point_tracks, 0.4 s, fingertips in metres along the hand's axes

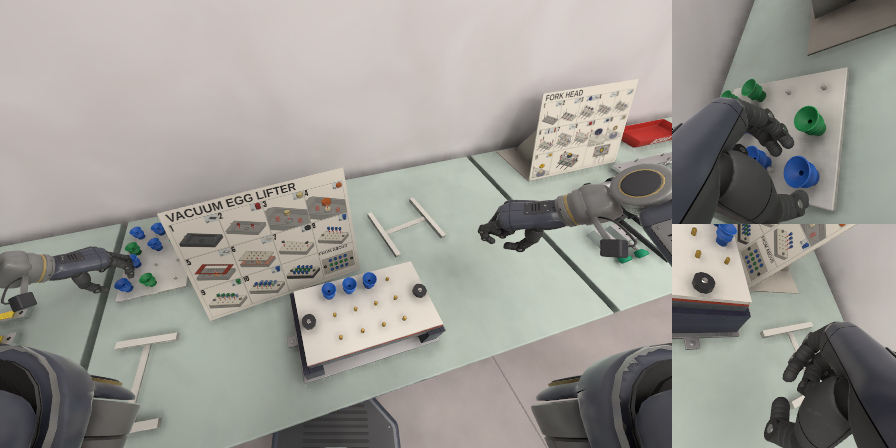R 361 47 572, 0 60 80, -91 -34 25, 7, tips 17 30 107, 18 63 108, 7 43 74, -10 40 66, -21 39 59. L -570 147 660, 0 61 79, -64 61 -47, 43, tips 15 -18 124, 23 -76 126, 6 -76 126, -10 -41 66, -21 -39 59. Base. Head 0 52. Camera 674, 0 -61 -79
0: (528.3, 209.5, 0.476)
1: (502.5, 246.2, 0.568)
2: (489.5, 241.8, 0.575)
3 thumb: (0.017, 0.030, 0.107)
4 index: (0.018, 0.063, 0.108)
5 middle: (0.007, 0.043, 0.074)
6 ring: (-0.010, 0.040, 0.066)
7 little: (-0.021, 0.039, 0.059)
10: (78.7, 256.1, 0.566)
11: (102.4, 288.5, 0.646)
12: (127.7, 271.2, 0.675)
13 thumb: (0.015, -0.018, 0.124)
14 index: (0.023, -0.076, 0.126)
15 middle: (0.006, -0.076, 0.126)
16 ring: (-0.010, -0.041, 0.066)
17 little: (-0.021, -0.039, 0.059)
base: (0.000, 0.000, 0.000)
head: (0.000, 0.909)

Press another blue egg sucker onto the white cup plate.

0: (528.4, 209.4, 0.476)
1: (502.5, 246.2, 0.568)
2: (489.5, 241.9, 0.575)
5 middle: (0.007, 0.043, 0.073)
10: (86.9, 261.3, 0.584)
11: (114.2, 288.4, 0.670)
12: (128.3, 278.6, 0.687)
13 thumb: (0.015, -0.032, 0.124)
14 index: (0.023, -0.063, 0.126)
15 middle: (0.006, -0.063, 0.126)
16 ring: (-0.010, -0.040, 0.066)
17 little: (-0.021, -0.040, 0.059)
head: (-0.001, 0.907)
